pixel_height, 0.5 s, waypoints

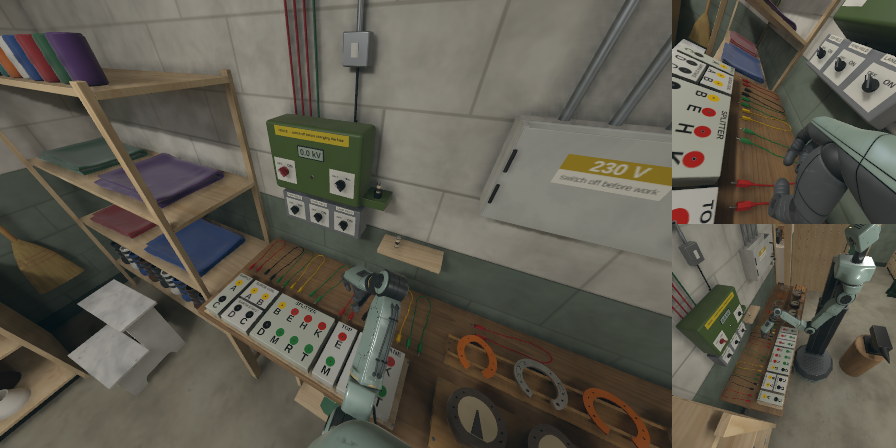R 60 706 484, -4 99 10, -47 -11 87, 11, tips 22 35 129, 24 78 131, 8 53 90, -14 48 80. Base. Head -62 38. Camera 839, 0 62 79, 100 0 0

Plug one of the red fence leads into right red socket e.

R353305054500505499501t500500500i500500500m500500500r500500500 B500500500
